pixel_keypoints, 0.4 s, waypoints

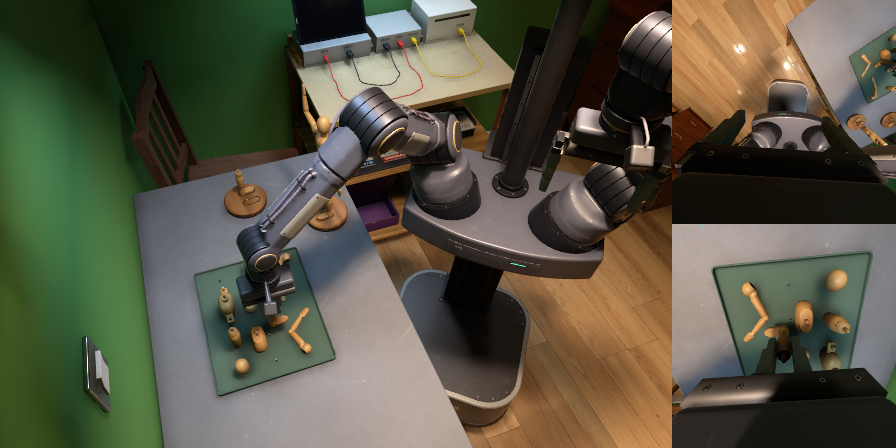R -143 187 1134, 0 64 77, -95 25 -21, 20. L 361 -46 739, 1 64 77, -94 -27 23, 110. Base. Camera 1088, -1 -64 -77

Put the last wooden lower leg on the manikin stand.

R425492581435540573426544576 L785353500704434500798469500 B500500500
